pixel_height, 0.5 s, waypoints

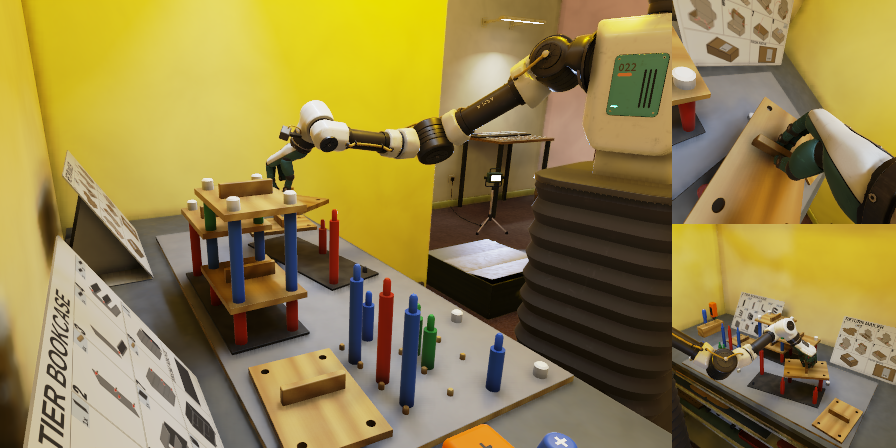R -143 275 1162, -1 100 0, -85 -1 53, 6, tips 14 34 124, 22 55 126, 6 56 125, -10 43 56, -22 42 51. Base. Camera 450, 0 30 96, 100 -1 0

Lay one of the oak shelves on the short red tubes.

R287198159500534499494t503525490i498485494m499490495r500500500l500500500 B500500500
